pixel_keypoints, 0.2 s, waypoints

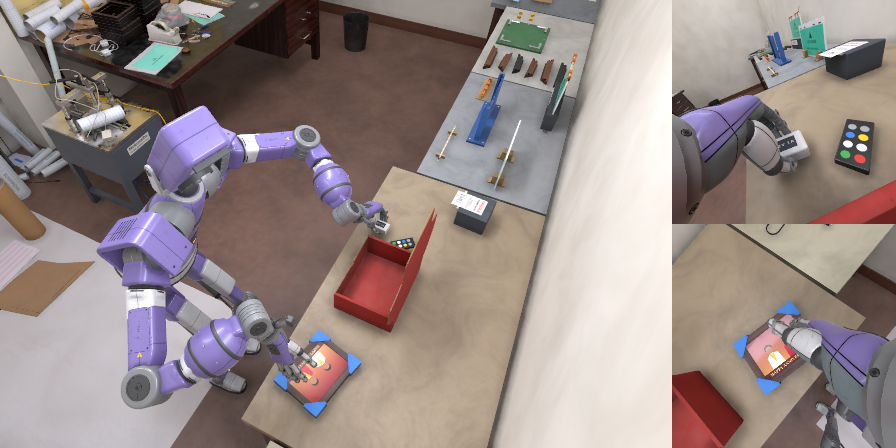R -89 323 1207, 48 -2 88, -2 100 3, 41, tips 69 88 86, 34 139 102, 5 149 107, -22 140 103. L 159 3 1605, 33 59 74, -48 78 -41, 36, tips 15 -20 124, 24 -71 126, 6 -71 125, -10 -43 55. Base. Camera 1269, 1 -64 -77

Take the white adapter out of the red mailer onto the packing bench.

R441693500467661500467690500t499500500i500500500m501501499r500500500 L534472505540509507545496503t500496500i500502500m500502500r500500500 B500500500
